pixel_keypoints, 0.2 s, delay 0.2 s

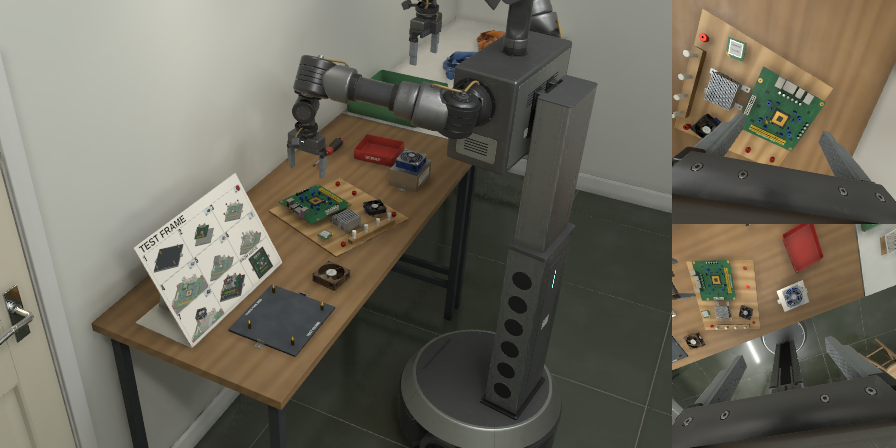R 266 -513 2368, -1 83 56, 60 -45 67, 110. L -90 -172 2432, 0 83 56, -84 -30 45, 103. Base. Camera 1400, 1 -83 -56

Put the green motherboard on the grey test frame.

R589189500 L473399528460437531486460524 B500500500
